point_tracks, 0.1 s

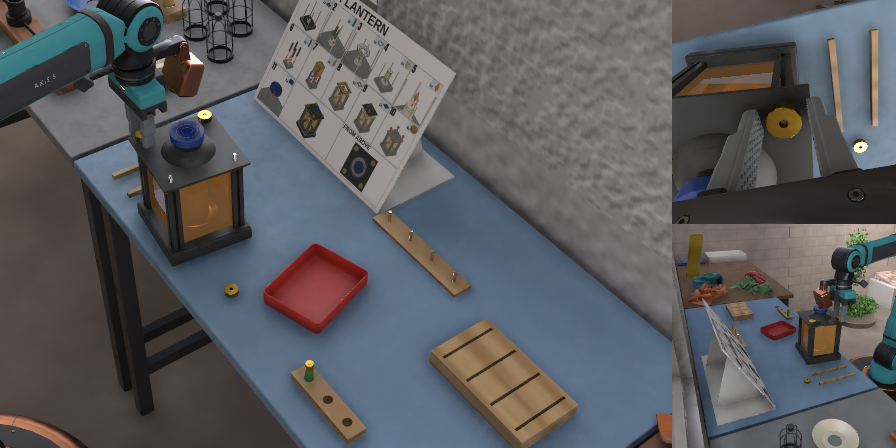R -328 -153 1684, -5 71 70, -61 -58 54, 34. Base. Camera 2105, 4 -71 -70
0: (134.2, 74.5, 1.599)
1: (149.1, 140.8, 1.669)
2: (132.9, 123.9, 1.698)
base: (0.000, 0.000, 0.000)

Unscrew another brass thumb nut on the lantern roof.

0: (134.0, 74.6, 1.599)
1: (139.3, 142.6, 1.665)
2: (142.4, 122.1, 1.703)
